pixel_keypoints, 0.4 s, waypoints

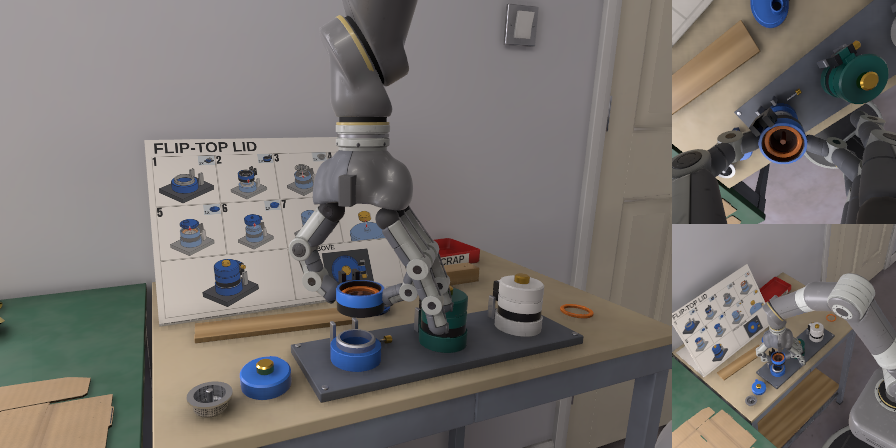R 30 86 560, 0 98 22, 95 7 -32, 50, tips 0 -39 164, 30 94 176, 0 34 163, -30 95 176. Base. Camera 303, 0 -97 -22

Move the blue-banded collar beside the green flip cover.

R579417532554559525599565535t500526490i500500500m500466483r500500500 B500500500
